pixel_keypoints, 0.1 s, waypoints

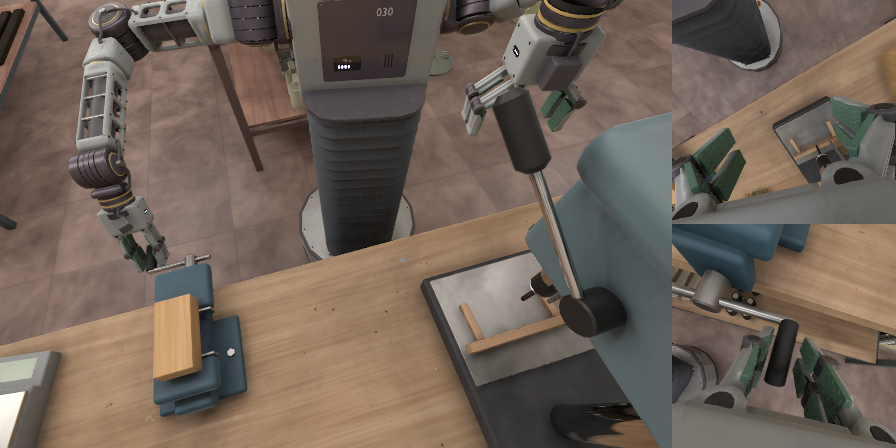R -443 82 768, 17 85 50, -96 25 -10, 38. L 268 -157 497, 4 50 86, 100 -6 -1, 112. Camera 1655, -4 -50 -86

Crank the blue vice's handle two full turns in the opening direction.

R291484499323545498309552501 L712235500
